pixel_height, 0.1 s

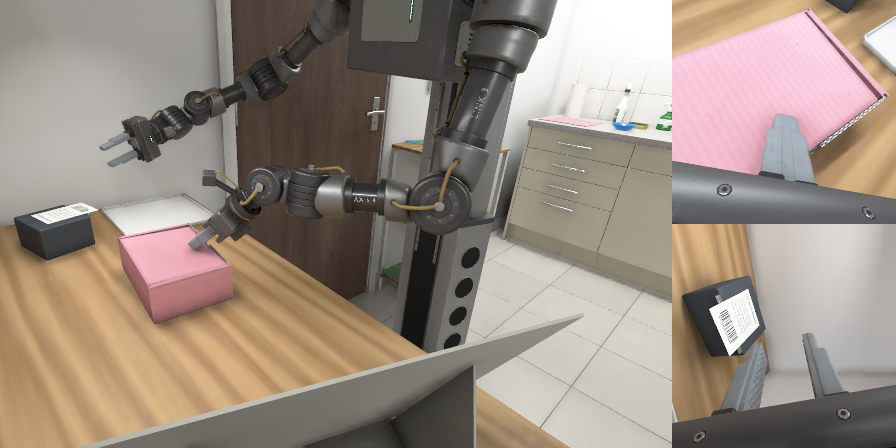R -553 274 991, -51 28 -81, -15 -96 -24, 35. L -265 379 739, -74 66 8, 11 -1 99, 0. Base. Camera 468, 2 40 92, 100 -6 0

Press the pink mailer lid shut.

R110163171 L195243087500500499500 B500500500
